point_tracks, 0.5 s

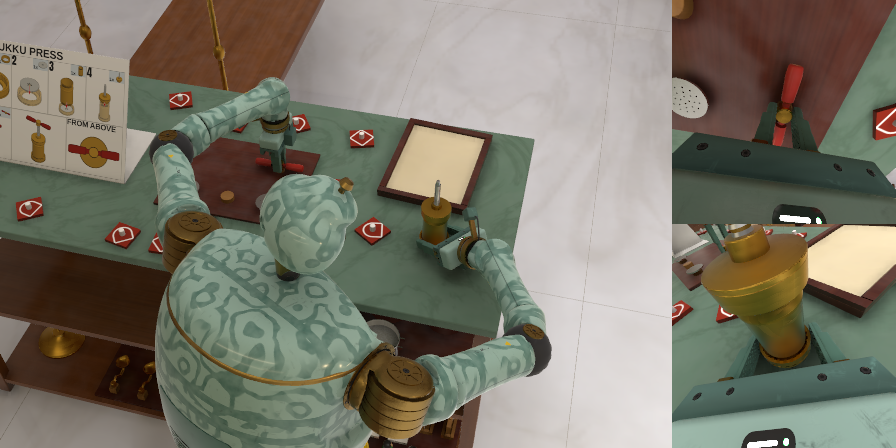R 223 29 2005, -50 -23 84, 82 -44 37, 67. L -138 -147 2165, 3 68 73, 28 -71 65, 21. Base. Camera 1507, -3 -68 -73
0: (467.3, 249.0, 1.905)
1: (418.7, 244.4, 1.989)
2: (448.9, 227.2, 2.021)
10: (274.5, 124.6, 2.078)
11: (281.1, 156.7, 2.179)
12: (275.7, 168.0, 2.152)
base: (0.000, 0.000, 0.000)

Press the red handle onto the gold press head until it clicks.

0: (467.2, 249.0, 1.904)
1: (420.4, 243.2, 1.990)
2: (447.0, 228.0, 2.019)
10: (274.1, 119.7, 2.066)
11: (279.4, 155.0, 2.161)
12: (276.7, 160.6, 2.147)
